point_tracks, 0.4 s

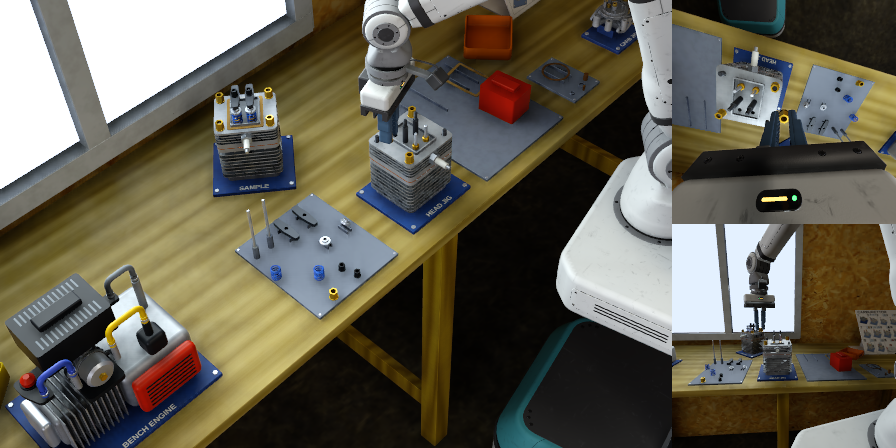R 87 -153 1554, 5 67 74, -44 68 -59, 12. Base. Camera 1247, -6 -67 -74
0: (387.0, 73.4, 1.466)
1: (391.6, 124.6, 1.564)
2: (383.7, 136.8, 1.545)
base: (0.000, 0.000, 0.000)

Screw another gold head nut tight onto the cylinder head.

0: (434.1, 42.4, 1.479)
1: (436.1, 95.9, 1.576)
2: (429.6, 105.7, 1.560)
